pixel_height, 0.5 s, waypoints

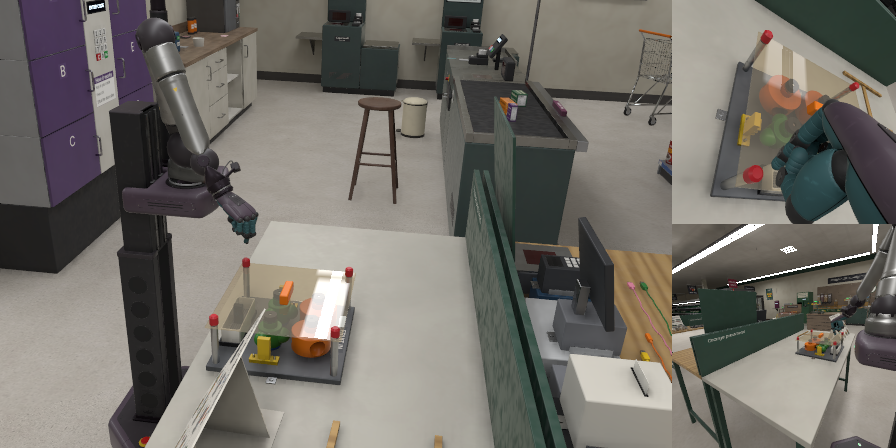R -224 757 1586, 0 100 0, 89 0 -46, 0, tips 21 44 80, 17 49 125, 6 44 74, -10 40 66, -22 39 60. Base. Camera 964, 1 40 91, 100 -4 0

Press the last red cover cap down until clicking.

R244233223t500501500i500499499m500500500r500500500l500500501 B500500500
